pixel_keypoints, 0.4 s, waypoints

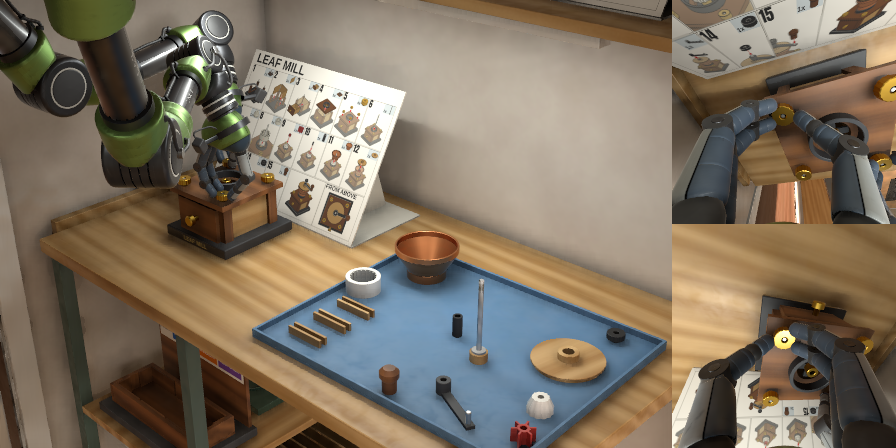R -202 -61 1866, -10 86 49, -88 -31 35, 16, tips 0 -19 145, 12 14 146, -12 15 146. L -207 -128 2006, 1 88 47, 41 42 -81, 18, tips 0 19 144, 12 -16 146, -12 -16 146. Base. Camera 880, -3 -90 -44

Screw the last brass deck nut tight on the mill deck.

R391351509399445511376449491t500496500i500504500m500504500 L391312502405401507381398494t500505500i500496500m500496500 B500500500
